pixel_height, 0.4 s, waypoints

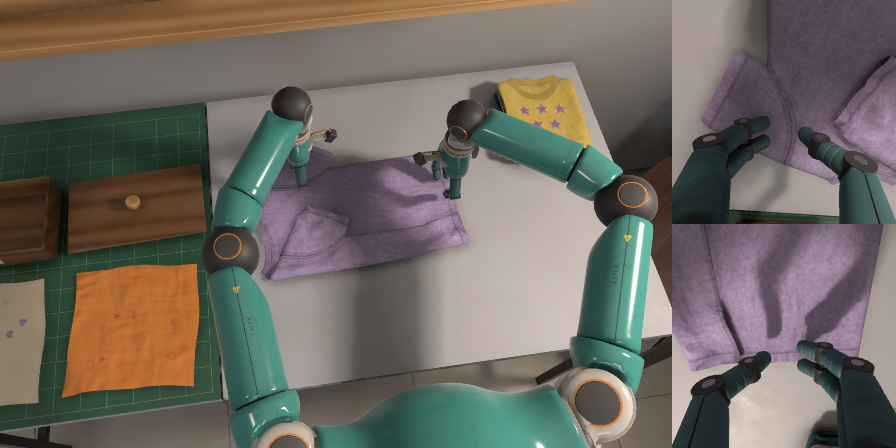R 241 1097 609, 1 100 0, -18 0 98, 28, tips 0 -23 145, 12 22 147, -12 22 147. L -76 1093 635, 0 100 0, 18 0 -98, 30, tips 0 24 146, 12 -23 147, -12 -23 146. Base. Camera 1140, 0 91 42, 100 0 0

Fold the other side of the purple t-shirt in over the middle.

R444180046500500500501t500500500i500500500m500500500 L298168052500500500501t500500500i500500500m500500500 B500500500
